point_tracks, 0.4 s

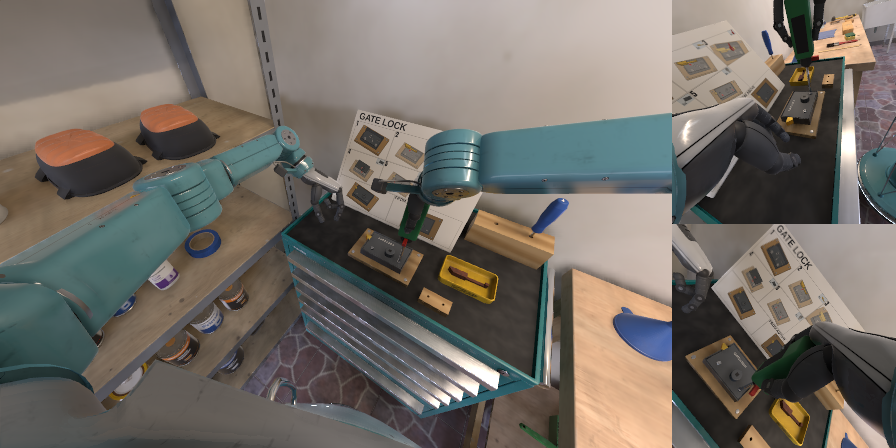R 167 -9 495, 1 70 72, 36 -67 65, 35, tips 22 20 124, 22 71 125, 5 69 125. L -18 -19 636, 5 93 37, -99 9 -8, 13, tips 15 -27 125, 16 -66 125, 6 -43 74. Base. Camera 543, 0 -69 -73
0: (428.6, 170.8, 0.409)
1: (410.8, 227.5, 0.477)
2: (414.4, 210.5, 0.513)
3: (0.022, 0.020, 0.124)
4: (0.022, 0.071, 0.125)
5: (0.005, 0.069, 0.125)
10: (325.3, 172.2, 0.591)
11: (322.4, 216.6, 0.635)
12: (334.2, 215.5, 0.637)
13: (0.015, -0.027, 0.125)
14: (0.016, -0.066, 0.125)
15: (0.006, -0.043, 0.074)
base: (0.000, 0.000, 0.000)

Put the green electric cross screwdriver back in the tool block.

0: (431.0, 162.6, 0.398)
1: (414.3, 219.6, 0.471)
2: (414.2, 207.1, 0.498)
3: (0.031, 0.049, 0.115)
4: (0.021, 0.055, 0.121)
5: (0.005, 0.057, 0.120)
10: (325.2, 172.2, 0.592)
11: (322.2, 216.5, 0.635)
12: (334.1, 215.5, 0.638)
14: (0.015, -0.067, 0.125)
